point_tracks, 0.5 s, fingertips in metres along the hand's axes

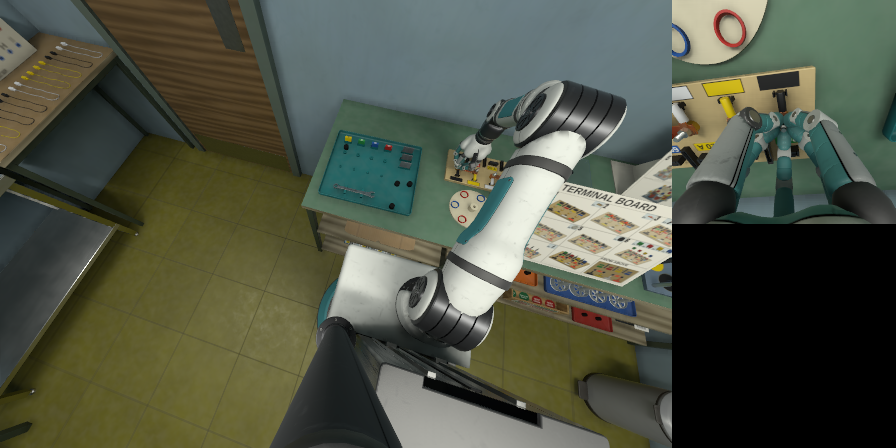R 515 -244 920, 1 36 93, -21 -91 35, 9, tips 0 -14 146, 12 -4 147, 7 10 147, -7 10 146, -13 -5 146. Base. Camera 818, 0 -36 -93
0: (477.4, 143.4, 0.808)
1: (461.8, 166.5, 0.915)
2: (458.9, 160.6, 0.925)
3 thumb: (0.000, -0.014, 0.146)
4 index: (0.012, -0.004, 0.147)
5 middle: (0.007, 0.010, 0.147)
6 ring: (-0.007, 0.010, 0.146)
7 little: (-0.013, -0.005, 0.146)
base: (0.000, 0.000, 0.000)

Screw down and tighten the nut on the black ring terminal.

0: (477.3, 143.4, 0.809)
1: (458.8, 165.2, 0.918)
2: (461.7, 162.4, 0.923)
3 thumb: (0.000, -0.013, 0.146)
4 index: (0.009, -0.002, 0.145)
5 middle: (0.004, 0.007, 0.145)
6 ring: (-0.006, 0.006, 0.145)
7 little: (-0.011, -0.005, 0.145)
